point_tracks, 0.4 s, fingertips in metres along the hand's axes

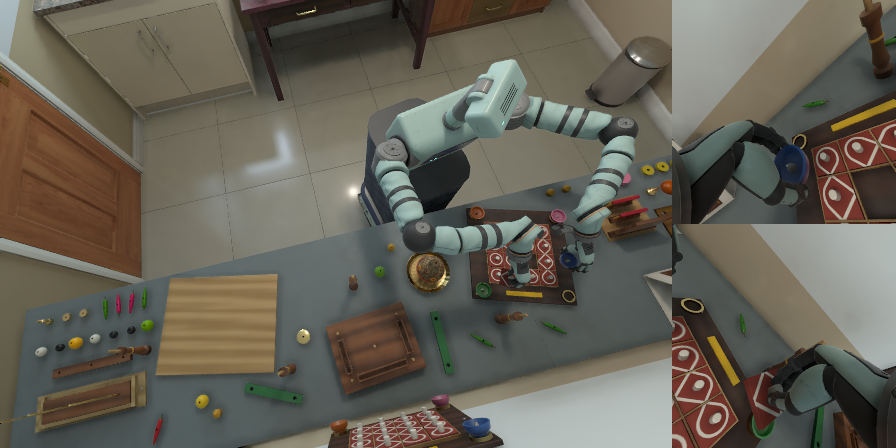R 559 170 1005, 7 35 93, 20 91 -36, 5, tips 13 29 105, 20 48 105, 5 45 105. L 758 119 1032, 6 35 94, -38 -86 34, 43, tips 13 -9 104, 20 -65 105, 6 -65 105. Base. Camera 1182, -7 -35 -94
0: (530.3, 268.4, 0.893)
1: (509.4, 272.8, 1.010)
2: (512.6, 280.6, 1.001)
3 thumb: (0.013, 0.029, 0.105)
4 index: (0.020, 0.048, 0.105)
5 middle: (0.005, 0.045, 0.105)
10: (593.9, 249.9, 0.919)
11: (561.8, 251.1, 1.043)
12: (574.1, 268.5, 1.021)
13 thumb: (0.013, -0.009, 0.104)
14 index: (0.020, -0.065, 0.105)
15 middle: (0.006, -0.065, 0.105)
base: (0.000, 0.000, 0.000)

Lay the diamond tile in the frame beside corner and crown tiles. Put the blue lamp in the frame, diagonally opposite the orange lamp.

0: (548.0, 253.6, 0.926)
1: (526.0, 261.6, 1.041)
2: (529.4, 267.2, 1.033)
3 thumb: (0.012, 0.036, 0.103)
4 index: (0.019, 0.044, 0.104)
5 middle: (0.005, 0.041, 0.104)
10: (605.2, 270.6, 0.912)
11: (573.0, 271.6, 1.033)
12: (582.9, 285.3, 1.016)
13 thumb: (0.013, -0.018, 0.103)
14 index: (0.019, -0.061, 0.104)
15 middle: (0.006, -0.061, 0.104)
